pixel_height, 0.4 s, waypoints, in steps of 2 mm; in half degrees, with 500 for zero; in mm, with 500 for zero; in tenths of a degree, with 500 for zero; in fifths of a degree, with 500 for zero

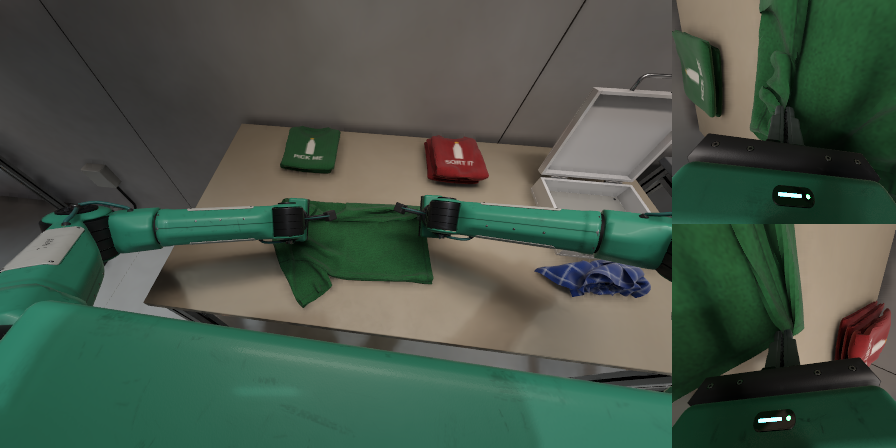R 261 646 476, 7 80 59, 6 -59 80, 2. L -92 644 468, 8 79 61, -5 62 -79, 3. Base. Head 8 55. Camera 1475, 0 82 57, 100 0 0

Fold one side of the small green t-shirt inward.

R421220413500499499499 L305219413500500500498 B500500500
